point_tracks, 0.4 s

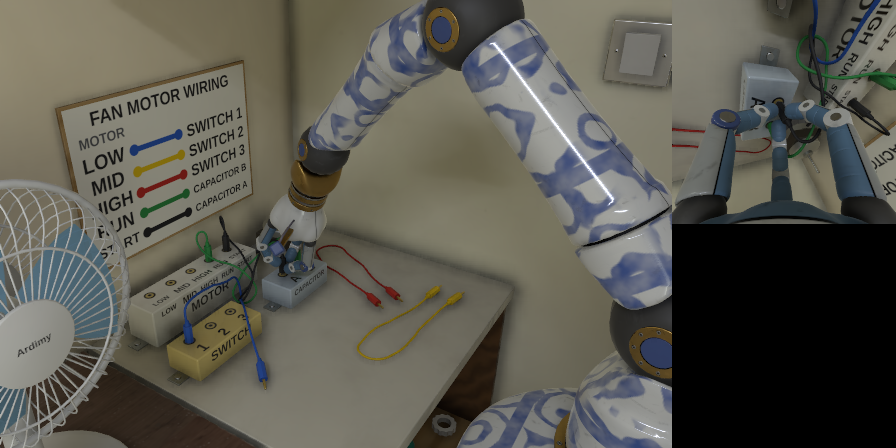R -90 61 1026, -29 67 68, -61 -68 41, 12, tips 0 -16 146, 12 3 143, -13 0 143. Base. Camera 586, 0 -89 -45
0: (300.2, 210.8, 0.945)
1: (288.2, 265.3, 1.020)
2: (277.5, 252.2, 1.033)
3: (0.000, -0.016, 0.146)
4: (0.012, 0.003, 0.143)
5: (-0.013, 0.000, 0.143)
base: (0.000, 0.000, 0.000)

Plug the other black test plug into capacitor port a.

0: (285.1, 196.7, 0.967)
1: (287.1, 261.9, 1.020)
2: (276.7, 253.8, 1.038)
3: (0.000, -0.017, 0.146)
4: (0.008, 0.005, 0.143)
5: (-0.012, 0.002, 0.143)
